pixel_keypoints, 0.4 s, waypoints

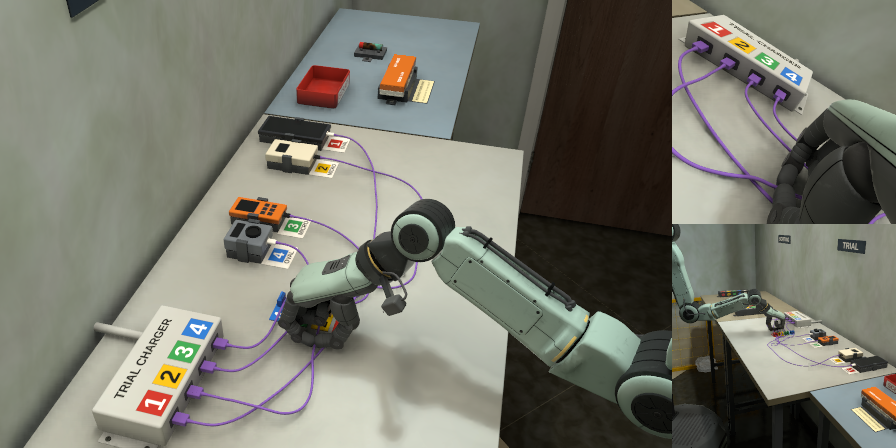R -32 181 1005, -10 83 54, -96 -23 17, 0, tips 23 48 130, 26 63 132, 8 53 79, -13 49 71. Base. Camera 1620, 1 -78 -62

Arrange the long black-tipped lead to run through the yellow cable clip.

R488603476489701477473696476t500509494i501491494m500501497r500502496 B500500500
